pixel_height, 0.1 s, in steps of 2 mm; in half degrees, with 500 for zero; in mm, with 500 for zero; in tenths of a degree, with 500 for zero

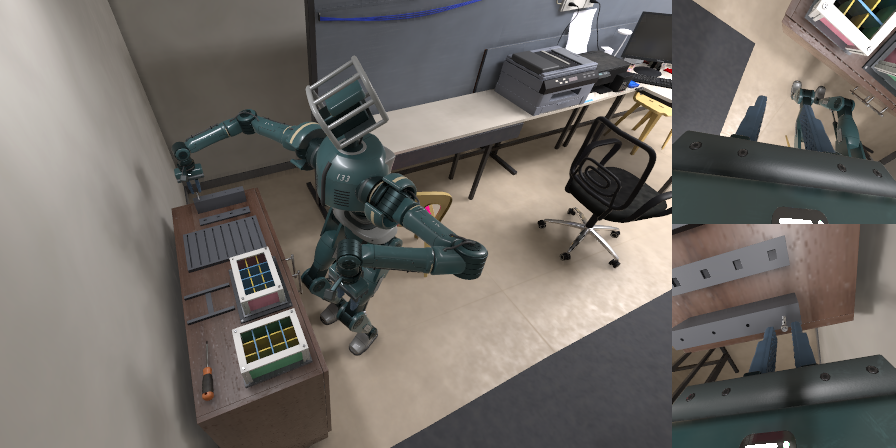R -636 1051 1221, 0 100 0, -93 0 -37, 20. L 28 897 558, 0 100 0, -67 0 75, 44. Base. Camera 1975, 0 72 69, 100 1 0

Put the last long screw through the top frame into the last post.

R195190459500500500500 L346299539500500500500 B500500500
